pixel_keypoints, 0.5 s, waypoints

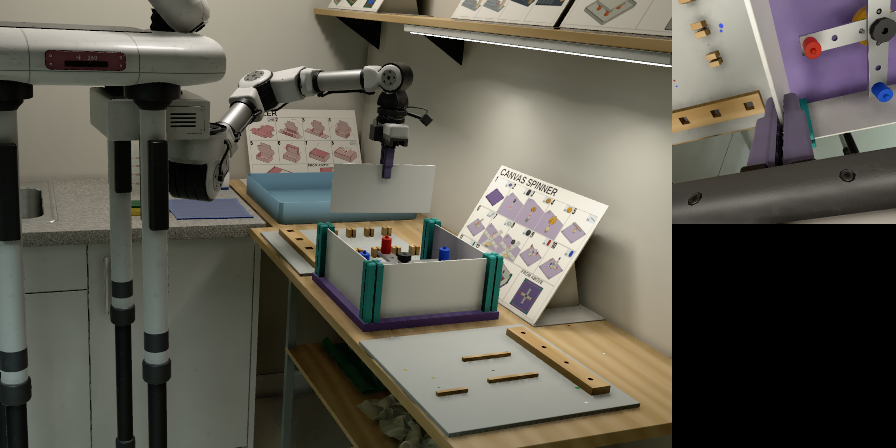R 117 -121 1870, -9 96 26, 33 28 -90, 2. Base. Camera 644, 6 -96 -27

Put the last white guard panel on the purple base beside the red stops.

R549398510544471508547473512 B500500500
